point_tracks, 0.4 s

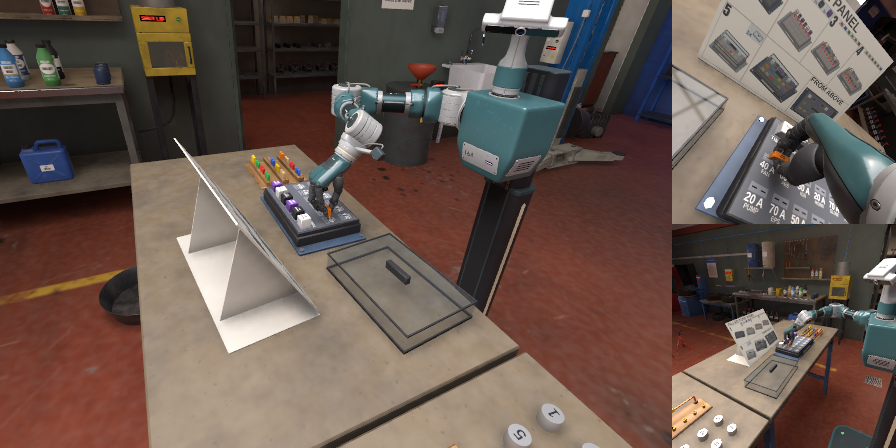R -26 -42 946, -4 85 53, -89 21 -40, 4, tips 15 35 124, 23 53 126, 6 55 125, -10 43 56, -22 42 51. Base. Camera 545, 5 -85 -53
0: (326.5, 164.4, 0.882)
1: (329.3, 206.2, 0.951)
2: (321.0, 208.0, 0.941)
3: (0.015, 0.035, 0.124)
4: (0.023, 0.053, 0.126)
5: (0.006, 0.055, 0.125)
6: (-0.010, 0.043, 0.056)
7: (-0.022, 0.042, 0.051)
base: (0.000, 0.000, 0.000)

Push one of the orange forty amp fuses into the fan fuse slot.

0: (325.7, 164.9, 0.884)
1: (328.0, 207.2, 0.950)
2: (321.0, 208.5, 0.942)
3: (0.016, 0.050, 0.119)
4: (0.022, 0.045, 0.123)
5: (0.006, 0.049, 0.122)
6: (-0.010, 0.044, 0.055)
7: (-0.021, 0.041, 0.052)
